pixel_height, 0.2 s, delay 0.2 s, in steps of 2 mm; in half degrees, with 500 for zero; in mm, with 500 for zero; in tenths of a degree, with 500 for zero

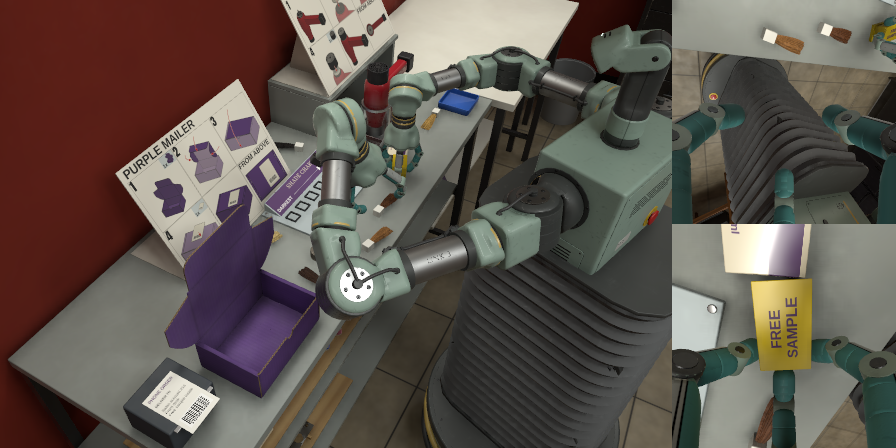R 168 1017 1246, 0 100 0, 77 0 -64, 25, tips 0 -27 145, 23 16 146, -6 3 138. L 83 808 920, 33 90 29, -25 -22 94, 72, tips 0 43 146, 38 -22 147, -38 -22 147. Base. Camera 1849, 0 70 71, 100 0 0

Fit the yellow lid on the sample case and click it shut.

R398169416500500500484t500514495i489482492m495504503 L376191521500500500499t500500501i500500501m500500500
